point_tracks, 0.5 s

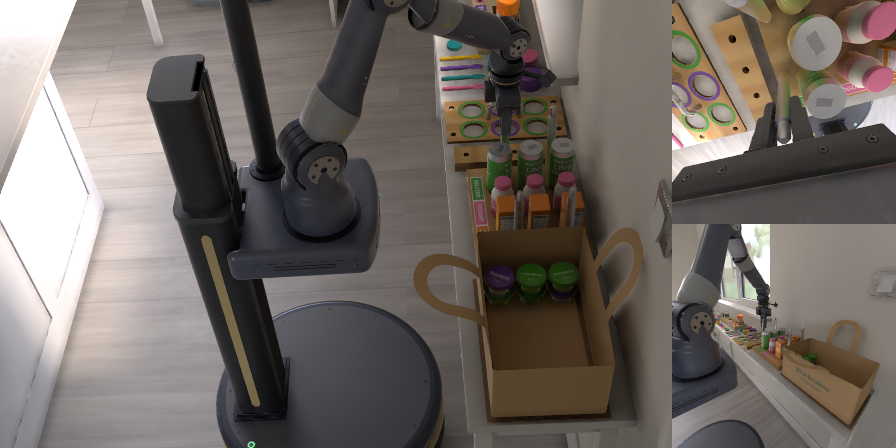R 362 -211 1975, 10 69 71, -2 72 -70, 17. Base. Camera 1468, -11 -69 -72
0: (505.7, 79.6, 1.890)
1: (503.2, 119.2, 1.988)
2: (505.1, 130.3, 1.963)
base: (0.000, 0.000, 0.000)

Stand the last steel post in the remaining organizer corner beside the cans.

0: (505.6, 80.7, 1.892)
1: (502.9, 118.1, 1.995)
2: (505.4, 133.3, 1.960)
